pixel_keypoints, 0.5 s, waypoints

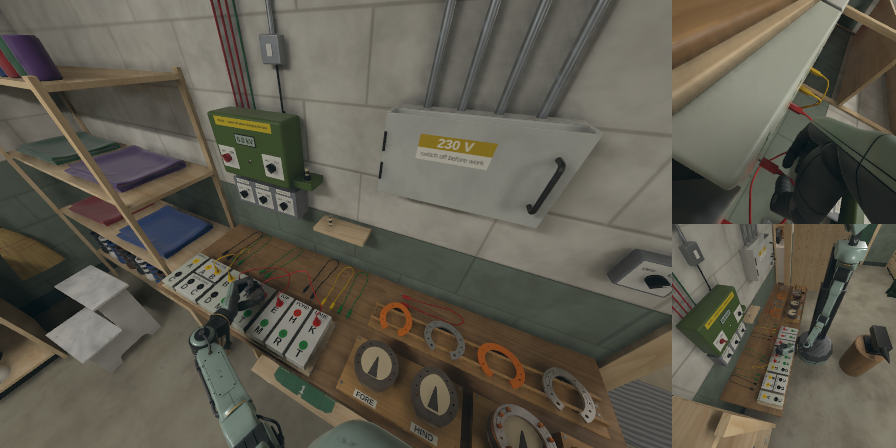R -290 250 884, 78 -24 58, -62 -48 62, 4, tips 22 40 129, 24 73 131, 8 53 89, -13 49 79. Base. Head -62 38. Camera 839, 0 -79 -62

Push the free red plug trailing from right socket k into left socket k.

R394614502427595506426592498t500506500i501492500m500500501r500500500 B500500500
